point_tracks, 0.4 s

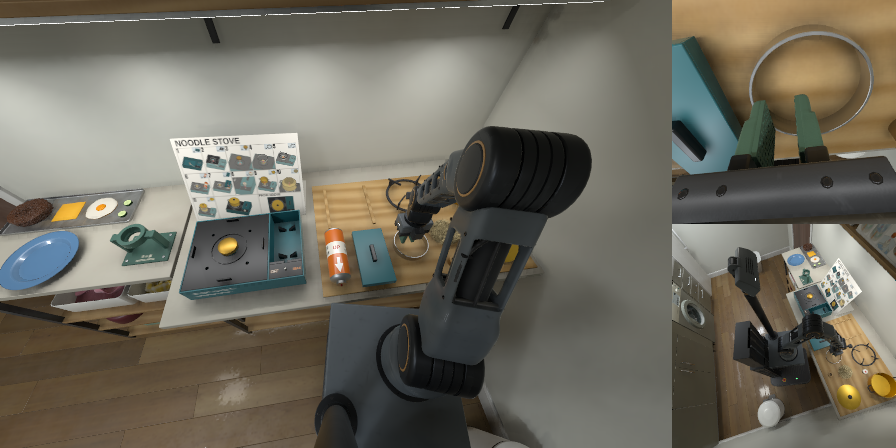R 238 42 753, 0 56 83, 99 -12 9, 22. Base. Camera 715, 0 -57 -82
0: (416.6, 214.1, 0.654)
1: (399.7, 236.2, 0.751)
2: (411.7, 234.6, 0.755)
base: (0.000, 0.000, 0.000)

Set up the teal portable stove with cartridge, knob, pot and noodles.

0: (441.4, 213.9, 0.667)
1: (422.0, 235.9, 0.764)
2: (433.7, 234.3, 0.767)
